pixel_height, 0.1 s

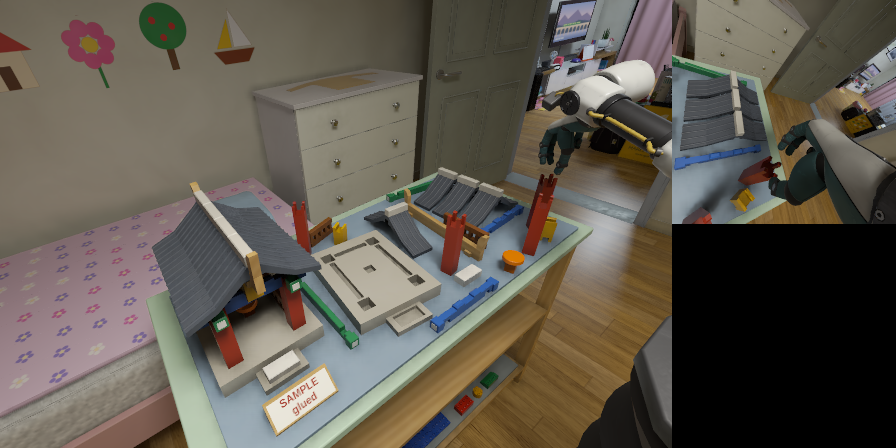R 494 347 733, 0 100 0, 9 0 100, 41, tips 15 19 124, 24 75 125, 6 75 125, -10 40 67, -21 39 60. Base. Camera 545, -4 55 84, 100 7 0

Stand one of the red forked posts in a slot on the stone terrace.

R551165192500500500501t500500500i500500500m500500500l501500499
